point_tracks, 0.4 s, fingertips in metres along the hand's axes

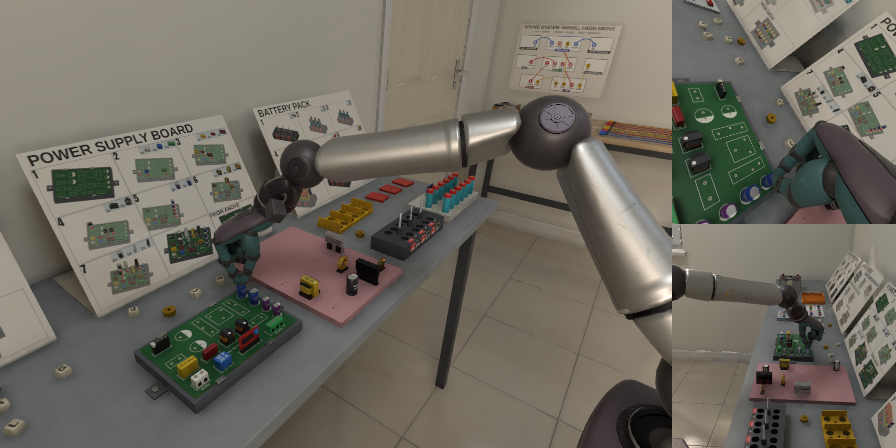R -171 93 715, -3 90 43, -100 -5 3, 0, tips 15 40 124, 17 51 125, 6 44 69, -10 41 61, -21 40 55. Base. Camera 1251, 2 -89 -45
0: (233.3, 213.8, 0.663)
1: (244.1, 276.0, 0.715)
2: (232.9, 275.4, 0.715)
3 thumb: (0.015, 0.040, 0.124)
4 index: (0.017, 0.051, 0.125)
5 middle: (0.006, 0.044, 0.069)
6 ring: (-0.010, 0.041, 0.061)
7 little: (-0.021, 0.040, 0.055)
base: (0.000, 0.000, 0.000)

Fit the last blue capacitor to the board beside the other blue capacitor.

0: (234.8, 219.6, 0.667)
1: (245.4, 281.0, 0.719)
2: (234.2, 280.4, 0.719)
3 thumb: (0.016, 0.049, 0.121)
4 index: (0.019, 0.040, 0.122)
5 middle: (0.006, 0.044, 0.067)
6 ring: (-0.010, 0.041, 0.060)
7 little: (-0.021, 0.040, 0.054)
